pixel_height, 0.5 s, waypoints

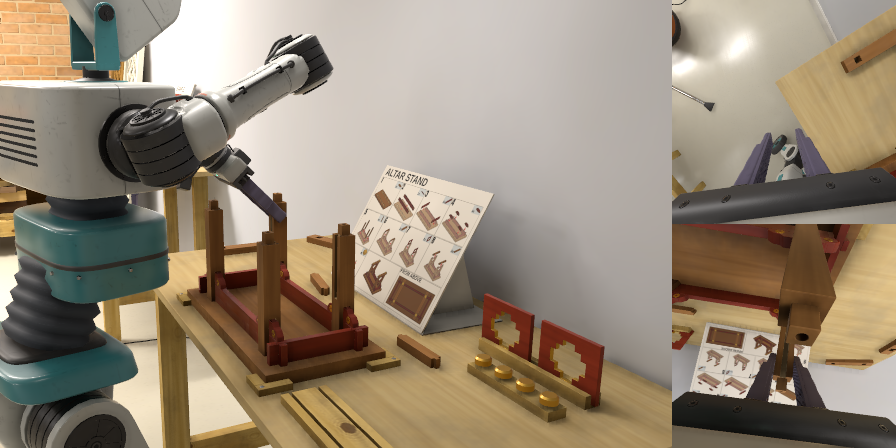R -126 300 1397, 64 70 32, -45 1 89, 30. L -516 335 1612, 0 100 0, 100 0 7, 43. Base. Camera 494, 0 22 97, 100 -1 0

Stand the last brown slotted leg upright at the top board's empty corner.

R274215188500500500513 L123206159 B500500500
